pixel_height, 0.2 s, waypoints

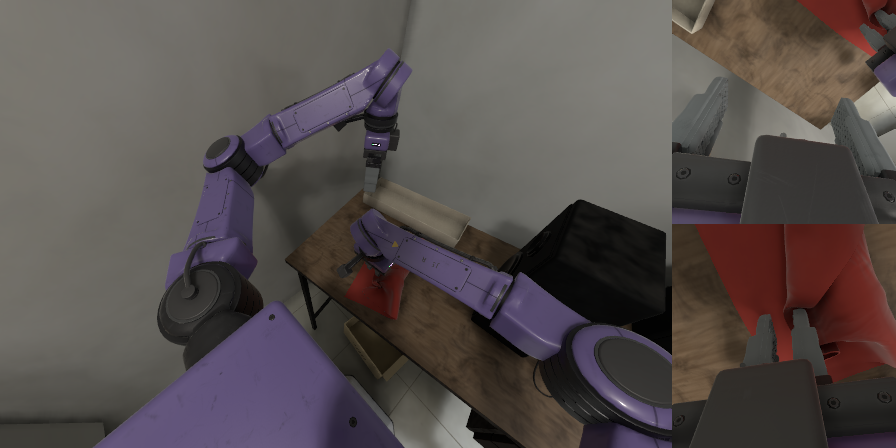R 111 553 318, 17 97 17, 71 0 -71, 18. L 91 347 469, 0 100 0, -19 0 -98, 94. Base. Camera 596, 0 76 65, 100 0 0

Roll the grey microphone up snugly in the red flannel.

R378258084510502502512 L371173249 B500500500
